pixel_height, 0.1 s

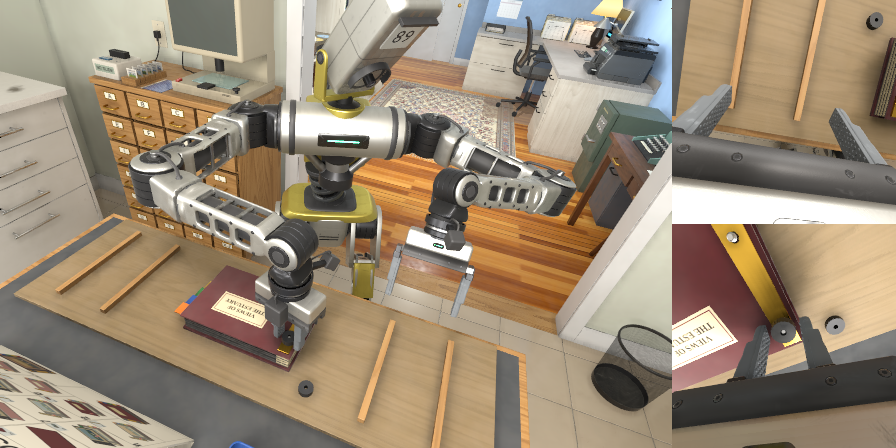R -33 557 414, 0 100 -1, 83 0 -55, 35. L 202 498 468, -16 90 -41, -93 0 36, 110. Base. Camera 626, 5 59 80, 100 -9 0

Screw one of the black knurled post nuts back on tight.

R288335069500444500500 L421297128 B500500500
